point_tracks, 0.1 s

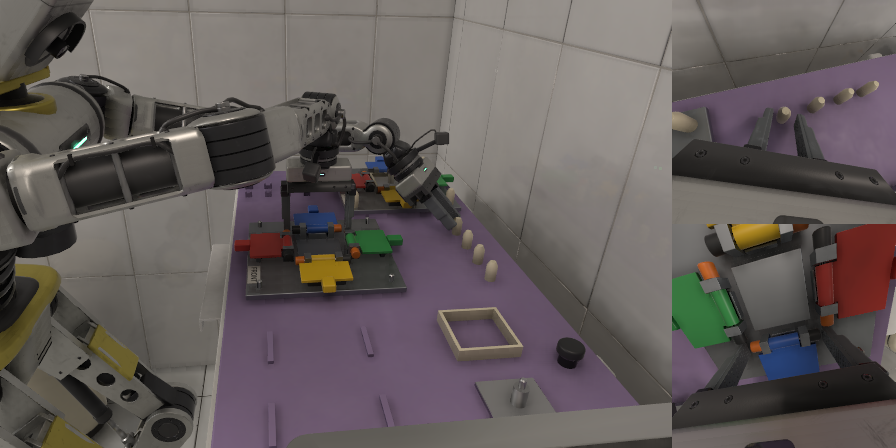R -34 1 929, -3 90 44, -99 3 -13, 100. L 223 -11 981, 65 76 6, -38 40 -84, 31. Base. Camera 461, 3 -90 -44
0: (317.5, 161.3, 0.876)
1: (349.1, 222.4, 0.937)
2: (283.7, 224.5, 0.922)
10: (410.3, 170.3, 0.973)
11: (447.5, 222.8, 0.960)
12: (452.4, 212.6, 1.002)
base: (0.000, 0.000, 0.000)

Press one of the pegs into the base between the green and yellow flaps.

0: (317.4, 158.0, 0.873)
1: (348.9, 219.5, 0.934)
2: (283.3, 221.5, 0.919)
10: (413.9, 174.4, 0.973)
11: (451.2, 226.7, 0.960)
12: (456.0, 216.4, 1.002)
